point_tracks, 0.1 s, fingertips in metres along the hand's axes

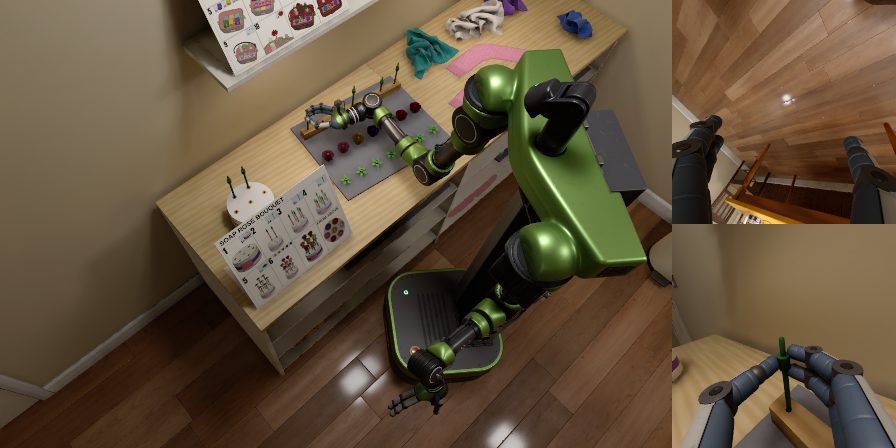R -99 -402 1815, -98 -12 17, 18 -87 46, 7, tips 0 -13 144, 12 12 147, -12 10 146. L 238 560 1473, -31 74 60, 94 14 31, 126, tips 0 75 145, 12 -74 147, -12 -74 147. Base. Camera 2367, 1 -47 -88
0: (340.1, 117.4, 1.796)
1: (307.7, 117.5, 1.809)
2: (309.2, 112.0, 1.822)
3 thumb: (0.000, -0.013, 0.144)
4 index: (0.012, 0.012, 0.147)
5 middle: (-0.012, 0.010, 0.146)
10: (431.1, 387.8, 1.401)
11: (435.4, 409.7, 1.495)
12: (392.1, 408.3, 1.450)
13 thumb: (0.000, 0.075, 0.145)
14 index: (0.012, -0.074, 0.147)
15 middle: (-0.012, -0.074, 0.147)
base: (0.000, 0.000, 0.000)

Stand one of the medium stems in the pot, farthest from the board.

0: (340.1, 117.0, 1.794)
1: (307.8, 116.5, 1.809)
2: (308.9, 112.3, 1.819)
3 thumb: (0.000, 0.002, 0.137)
4 index: (0.012, -0.001, 0.141)
5 middle: (-0.012, -0.001, 0.141)
10: (431.2, 387.8, 1.401)
11: (435.4, 409.6, 1.495)
12: (392.2, 408.3, 1.450)
